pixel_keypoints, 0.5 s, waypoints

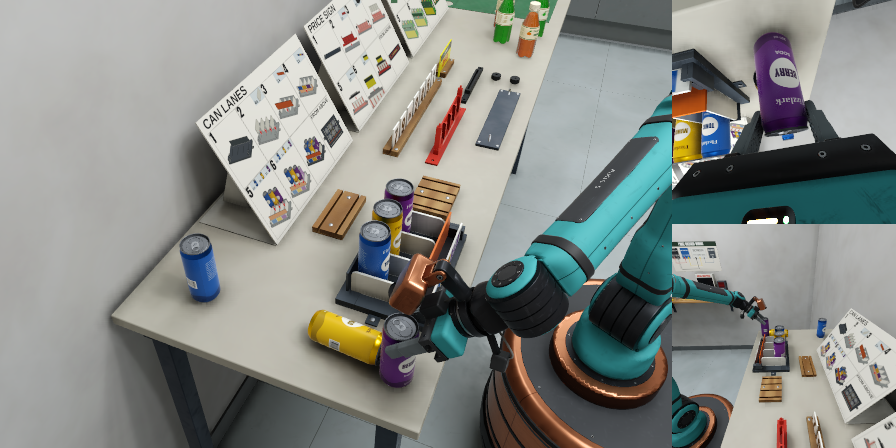R 102 173 924, -67 35 66, -36 63 -69, 56. Camera 861, -1 -74 -67

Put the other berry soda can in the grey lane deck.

R637552460575569456566616460
